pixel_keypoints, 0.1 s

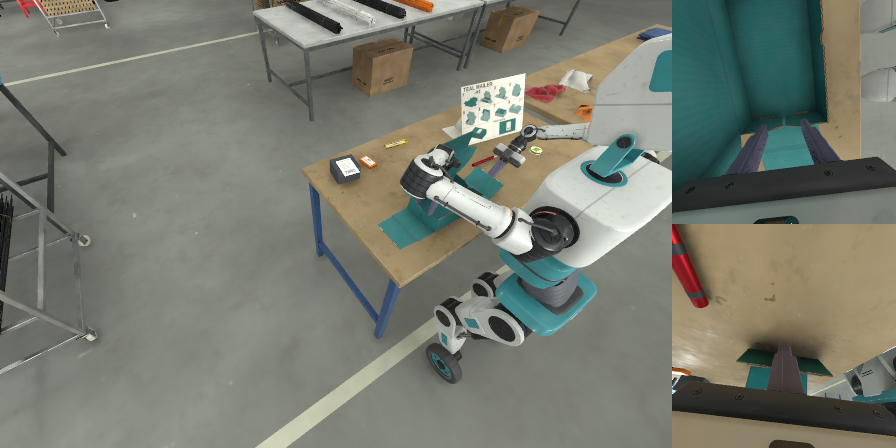R 712 -207 1332, -55 75 37, 55 66 -52, 0. L 363 -72 1152, 1 63 78, 52 66 -54, 61. Base. Camera 1721, -1 -63 -78

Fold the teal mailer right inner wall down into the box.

R665400483644431484647434485 L593444505592483508580467502 B500500500
